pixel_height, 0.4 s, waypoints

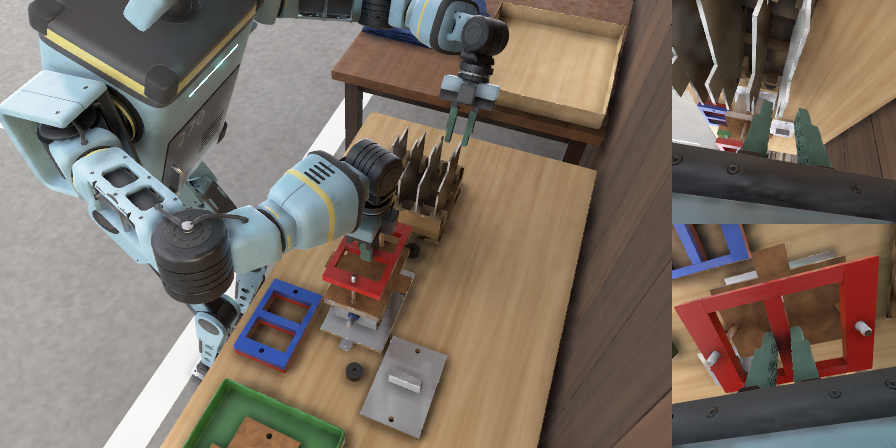R 44 830 636, 0 100 0, 41 0 91, 15. L 237 805 908, -21 85 -49, 91 0 -40, 24. Base. Camera 1005, -2 77 64, 100 2 0

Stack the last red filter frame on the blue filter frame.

R354231239500500500485 L456137199 B500500500
